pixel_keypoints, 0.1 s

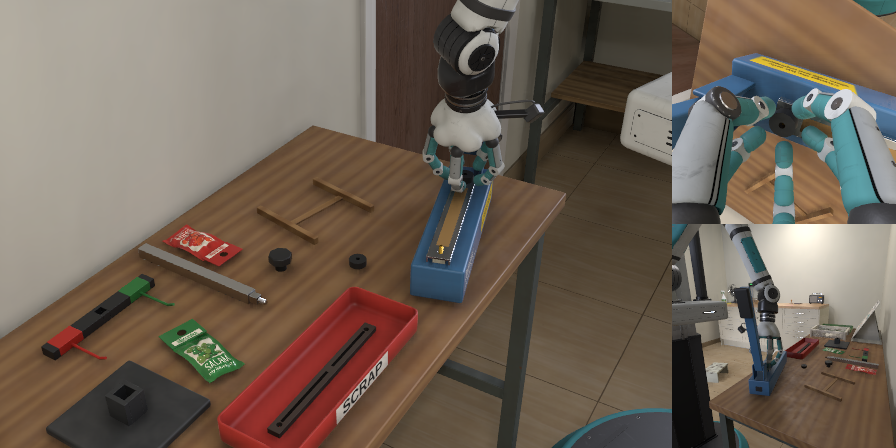R 203 -83 1289, 11 63 76, -83 48 -28, 36, tips 0 -26 146, 24 -8 146, 15 21 147, -15 21 146, -25 -8 147. Base. Camera 731, -3 -84 -54

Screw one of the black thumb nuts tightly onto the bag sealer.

R627337500634405504620437496t500501500i500500500m499499500r500500500l502500500 B500500500
